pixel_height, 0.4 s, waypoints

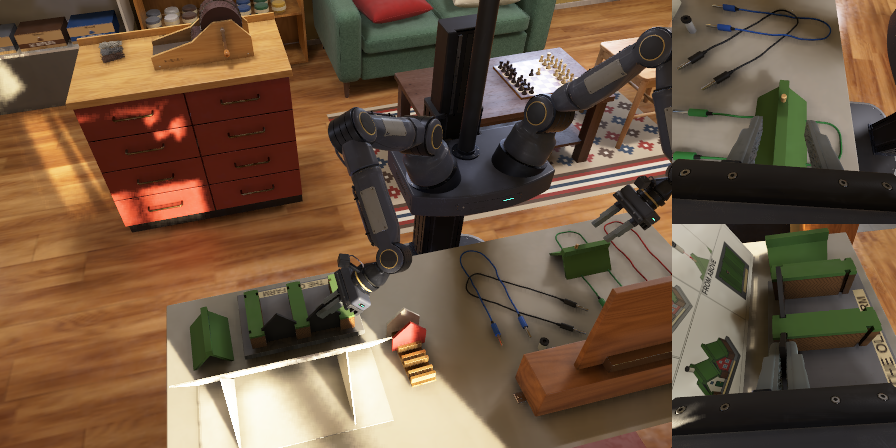R -77 1055 771, -76 62 -18, -22 0 98, 5. L 656 1033 990, -71 69 -15, -21 0 98, 46. Base. Camera 1148, -3 70 71, 100 4 0

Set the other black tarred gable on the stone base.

R321310092500500500524 L602229115500500500500 B500500500
